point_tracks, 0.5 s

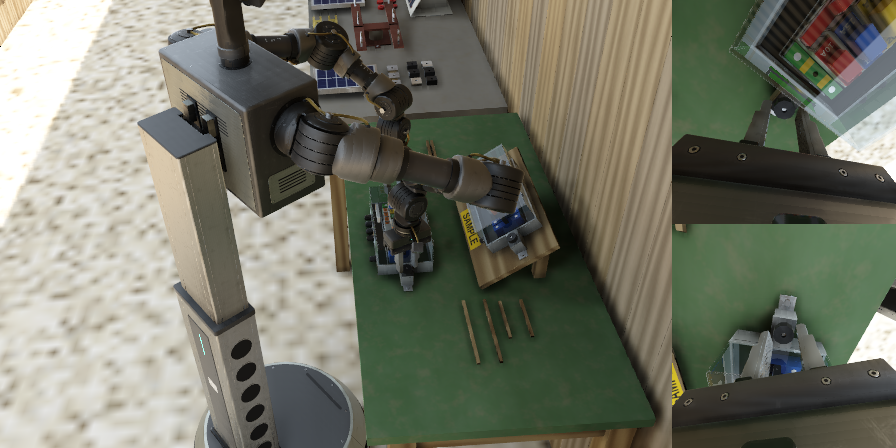R 182 104 1823, 6 76 65, -90 32 -30, 32. L 169 -107 2074, 6 76 64, -87 35 -34, 32. Base. Camera 1329, -5 -76 -65
0: (406.3, 228.3, 1.745)
1: (414.6, 260.1, 1.831)
2: (397.1, 266.9, 1.816)
10: (392.6, 152.5, 1.997)
11: (385.3, 189.4, 2.065)
12: (400.2, 183.5, 2.083)
base: (0.000, 0.000, 0.000)

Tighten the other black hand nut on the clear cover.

0: (407.0, 228.5, 1.739)
1: (405.7, 256.9, 1.836)
2: (407.2, 270.9, 1.797)
10: (392.4, 150.4, 1.998)
11: (393.6, 189.7, 2.056)
12: (391.6, 179.1, 2.095)
